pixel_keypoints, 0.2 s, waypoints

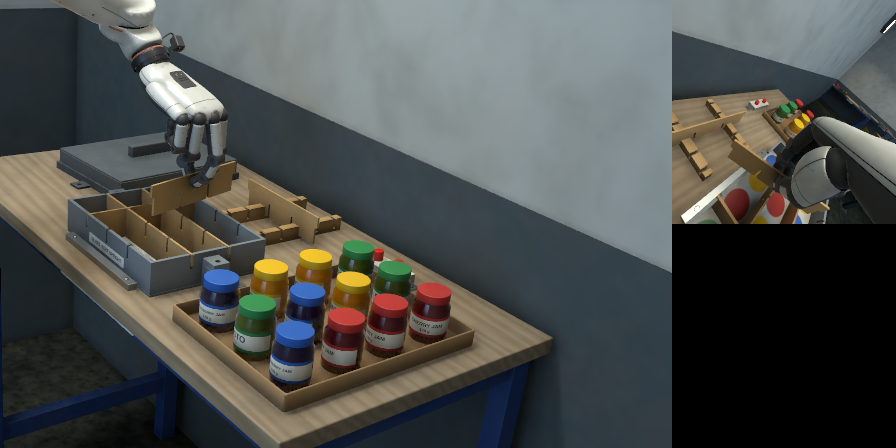R -242 -84 1620, -6 95 32, 85 21 -47, 0, tips 22 57 176, 34 76 177, 10 76 177, -14 61 80, -31 59 72. Base. Camera 690, 12 -92 -38

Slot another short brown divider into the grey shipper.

R347326490341428490348432488t503526490i497489495m498488494r500500500l501500500 B500500500
